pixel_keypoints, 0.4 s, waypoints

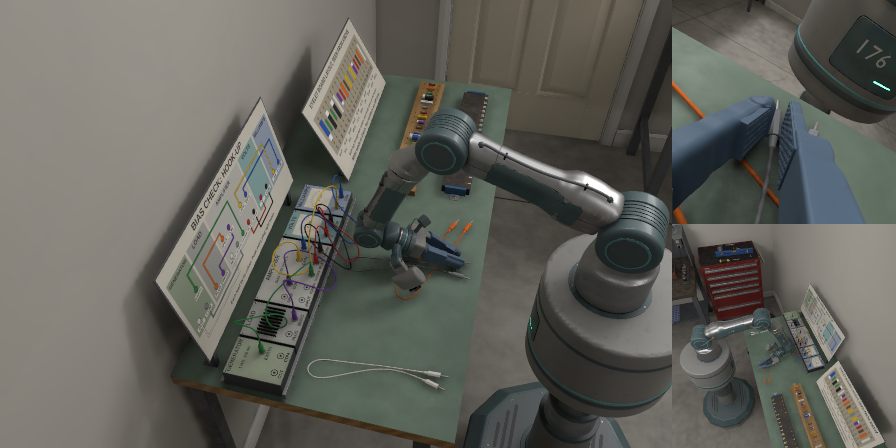R 313 96 1675, 92 34 17, -9 63 -77, 10. Base. Camera 1328, -5 -68 -73

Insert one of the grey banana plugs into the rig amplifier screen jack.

R578496446615524460614533465
